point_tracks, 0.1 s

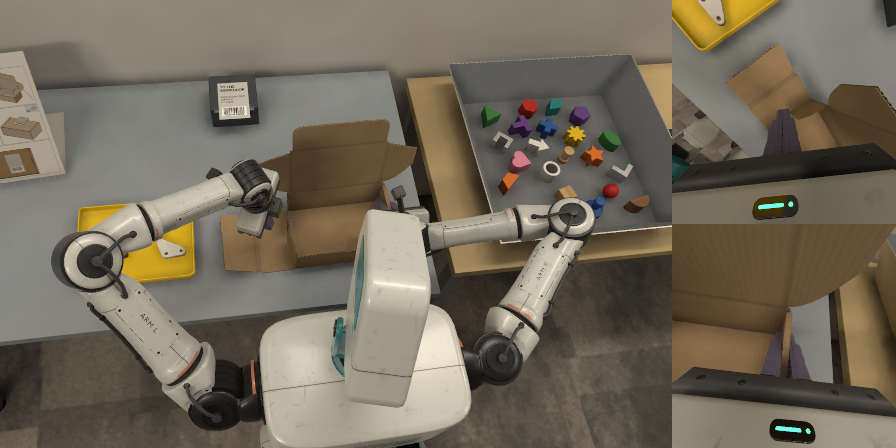R 114 -49 1413, -17 -31 93, 98 -12 14, 9. L -151 -2 1266, 1 29 96, 28 -92 27, 0. Base. Camera 1250, 8 -46 -89
0: (394.7, 217.7, 1.301)
1: (375.7, 203.5, 1.411)
2: (387.3, 202.2, 1.415)
10: (258.9, 205.0, 1.151)
11: (267.6, 218.1, 1.268)
12: (264.8, 226.5, 1.263)
base: (0.000, 0.000, 0.000)

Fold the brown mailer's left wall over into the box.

0: (394.6, 218.7, 1.306)
1: (376.1, 203.1, 1.415)
2: (387.0, 201.9, 1.418)
10: (237.8, 209.3, 1.144)
11: (254.0, 219.6, 1.262)
12: (248.9, 227.3, 1.259)
